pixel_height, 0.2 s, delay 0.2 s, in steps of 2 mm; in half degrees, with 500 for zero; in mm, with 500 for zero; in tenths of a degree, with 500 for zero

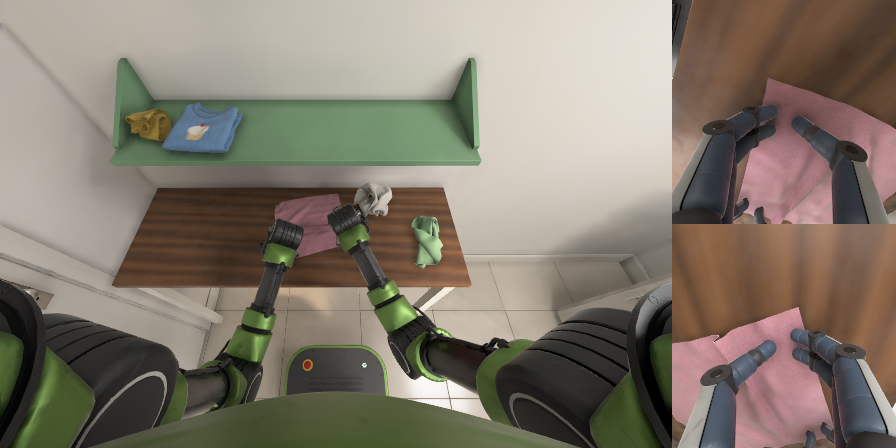R 20 797 434, 0 100 0, 4 0 -100, 16, tips 0 -17 146, 12 15 147, -12 16 146. L -165 797 380, 0 100 0, -49 0 87, 15, tips 0 17 146, 12 -15 147, -12 -16 146. Base. Camera 1614, 0 85 52, 100 0 0

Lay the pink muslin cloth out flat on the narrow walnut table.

R341245408500509500501t500500500i500501500m500500500 L287256407499508500501t500500500i500498500m500500500 B500500500
